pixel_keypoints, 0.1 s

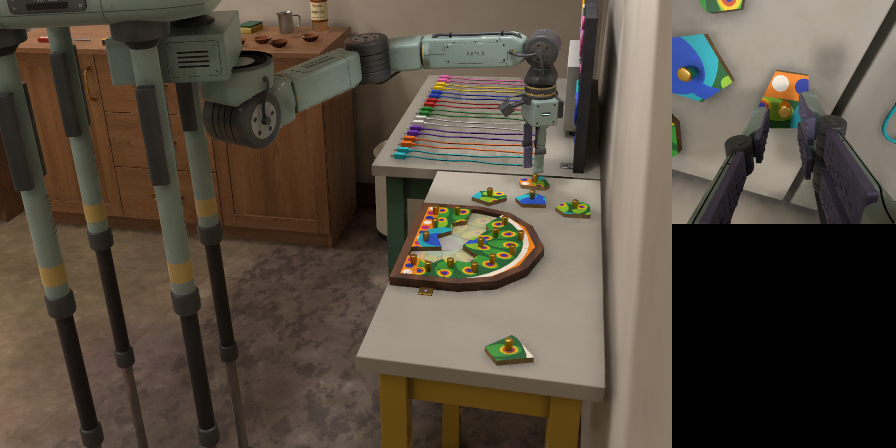R 429 -133 1698, 6 90 44, -9 -43 90, 24. Base. Camera 707, -5 -90 -44

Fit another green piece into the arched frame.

R700329501700415501694404501
